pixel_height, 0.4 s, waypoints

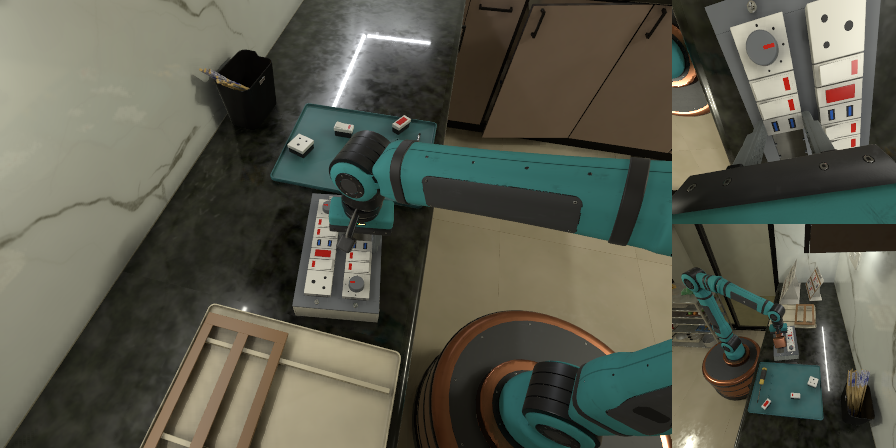R 31 629 385, 0 100 0, -99 0 11, 49. Base. Camera 692, -2 82 57, 100 3 0

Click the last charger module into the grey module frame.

R359244063500500500513 B500500500
